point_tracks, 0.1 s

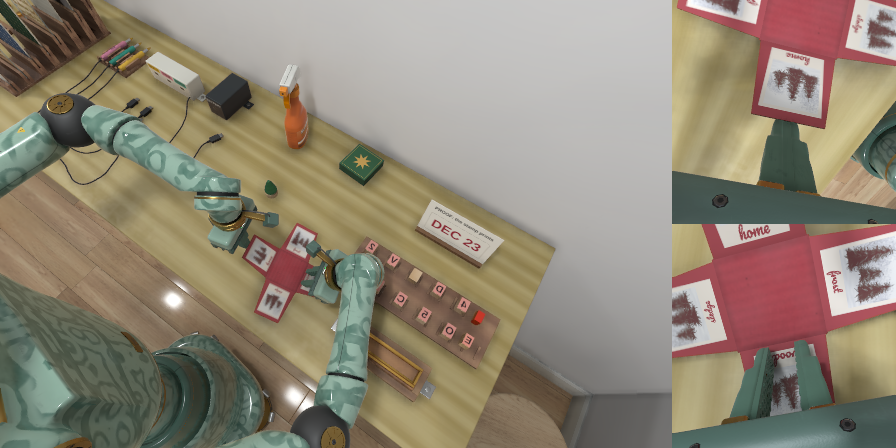R -65 131 871, -55 17 82, 36 -84 42, 20. L -210 41 815, -2 45 89, -35 83 -43, 0. Base. Camera 1734, 1 -44 -90
0: (335.5, 274.6, 0.773)
1: (304.9, 284.6, 0.863)
2: (311.3, 269.8, 0.879)
10: (229.5, 216.6, 0.708)
11: (240.5, 244.9, 0.811)
12: (244.6, 237.4, 0.820)
base: (0.000, 0.000, 0.000)

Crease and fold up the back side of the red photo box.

0: (334.7, 275.4, 0.780)
1: (304.6, 285.5, 0.869)
2: (310.9, 270.9, 0.886)
10: (222.7, 218.1, 0.741)
11: (234.4, 245.4, 0.843)
12: (238.4, 238.1, 0.852)
